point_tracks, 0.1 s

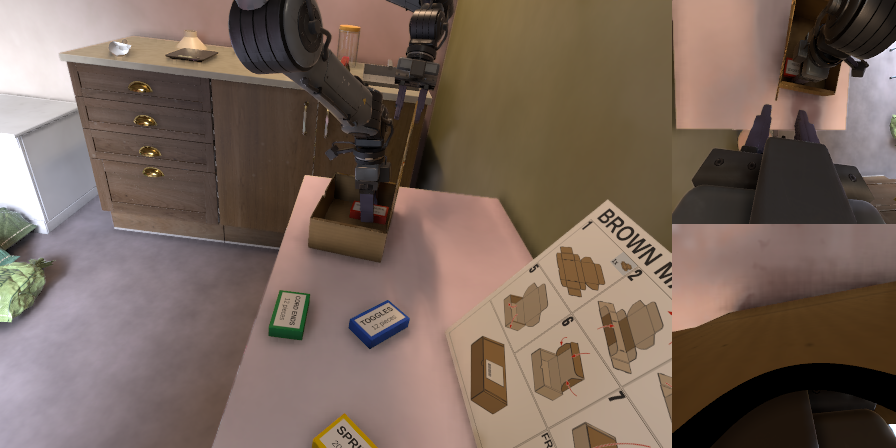R 78 -33 935, 4 87 50, -21 50 -84, 58. L 169 -256 943, -21 98 7, -97 -22 12, 36. Base. Camera 474, 10 -85 -52
0: (368.5, 160.3, 0.875)
1: (370.6, 201.2, 0.968)
2: (365.8, 216.8, 0.902)
10: (417.9, 63.3, 0.934)
11: (394.9, 112.3, 0.946)
12: (418.3, 116.7, 0.940)
base: (0.000, 0.000, 0.000)

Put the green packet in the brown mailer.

0: (369.7, 147.0, 0.860)
1: (371.8, 189.9, 0.952)
2: (367.0, 204.9, 0.886)
10: (417.8, 63.2, 0.935)
11: (394.8, 112.2, 0.946)
12: (418.2, 116.5, 0.940)
